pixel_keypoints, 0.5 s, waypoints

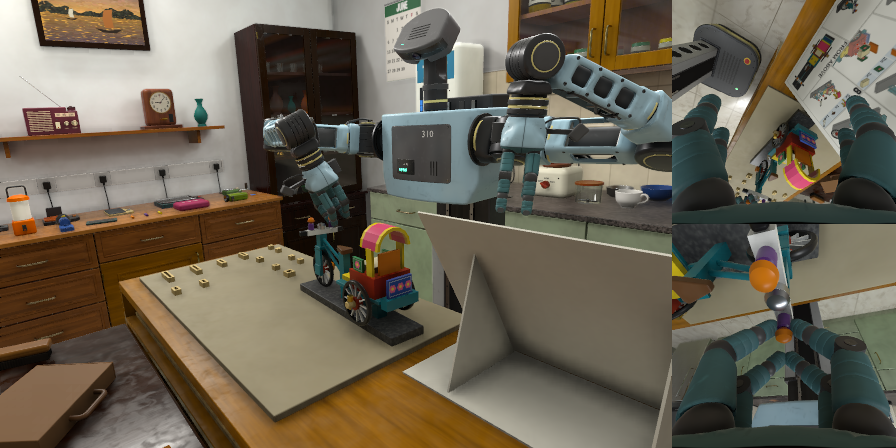R 5 -17 1001, 42 84 34, -38 -18 91, 7, tips 18 -11 131, 19 12 130, -19 7 131, -19 -4 131. L 301 -44 729, -3 96 27, -38 24 -89, 112, tips 19 66 131, 19 -66 131, -19 -66 131, -19 66 131. Base. Camera 404, -6 -97 -23

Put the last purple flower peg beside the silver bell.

R479419499504489495498485504t500494500i500506500m500506500r500494500 L686351500i500499500m500500500r500500500 B500500500
